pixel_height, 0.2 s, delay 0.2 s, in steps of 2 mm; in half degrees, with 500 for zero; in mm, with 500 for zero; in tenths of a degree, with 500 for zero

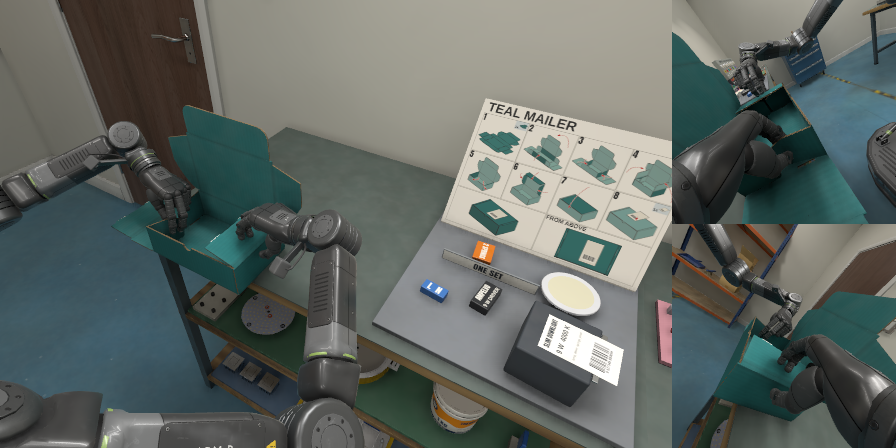R -148 558 593, -40 87 30, -68 -50 53, 36, tips 15 22 124, 25 76 126, 6 70 124, -10 40 66, -22 39 60. L -353 604 693, 16 93 -33, -82 31 49, 0, tips 17 -43 123, 25 -54 126, 8 -57 127, -10 -43 56, -21 -42 51. Base. Camera 1441, 2 65 76, 100 -3 0

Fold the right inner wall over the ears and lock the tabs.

R255249430480493473499t500500500i499496499m500503502r500500500l500500500 L173226418498500501500t502475487i495515493m497517491r500500500l500500501 B500500500
